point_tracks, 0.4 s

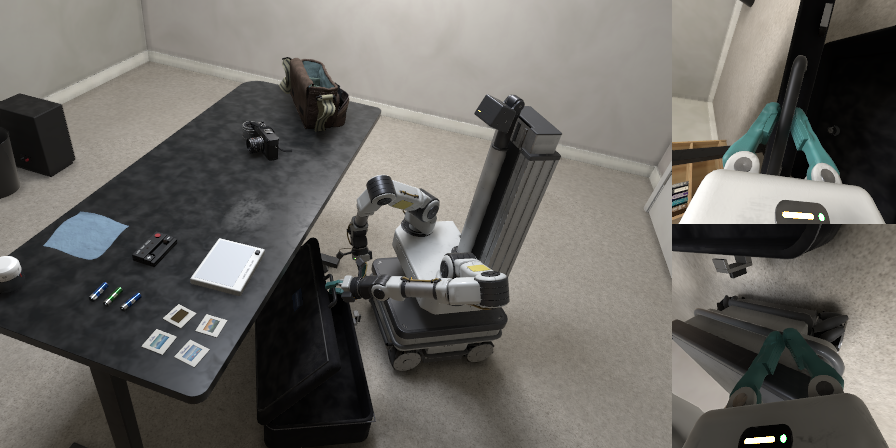R 108 209 1998, 11 98 17, -40 -12 91, 0. L -15 207 1596, -83 7 56, 47 64 61, 9. Camera 1578, 10 -79 -61
0: (358.6, 245.7, 1.977)
1: (362.8, 274.9, 1.989)
2: (360.6, 273.9, 2.007)
10: (362.0, 286.8, 1.529)
11: (332.4, 289.3, 1.605)
12: (328.2, 284.3, 1.587)

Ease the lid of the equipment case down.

0: (358.7, 245.7, 1.977)
1: (362.8, 274.9, 1.989)
2: (360.6, 273.9, 2.007)
10: (377.8, 301.0, 1.569)
11: (353.4, 302.8, 1.662)
12: (348.0, 298.9, 1.646)
